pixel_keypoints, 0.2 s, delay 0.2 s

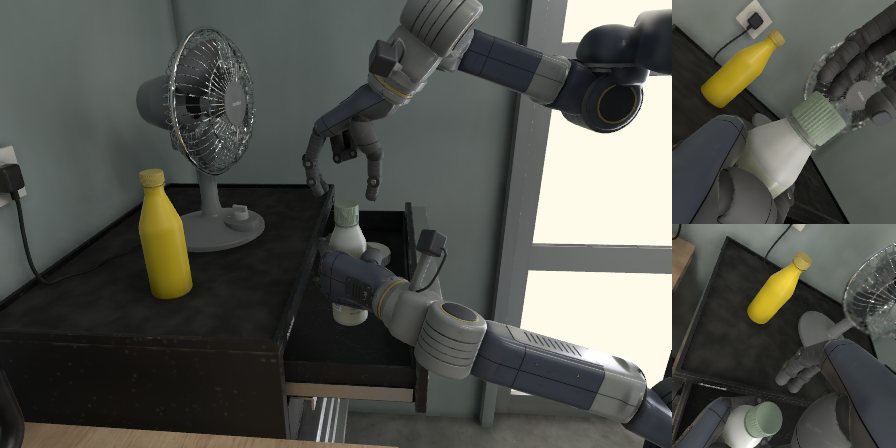R 11 -48 628, 3 92 39, -90 -15 42, 58, tips 13 9 124, 24 82 125, 6 83 126, -10 42 59, -22 41 53. L 18 26 714, 1 -41 91, 100 6 2, 0, tips 18 -47 113, 20 -56 117, 5 -34 96, -11 -44 108, -50 -92 106. Camera 1351, -3 -92 -38

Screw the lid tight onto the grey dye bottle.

R548291564587428554510417566t501481500i500522500m500521500r500499505l501499505 L490557484498500487485499487t498478487i500511494m500504493r500500500l499497498
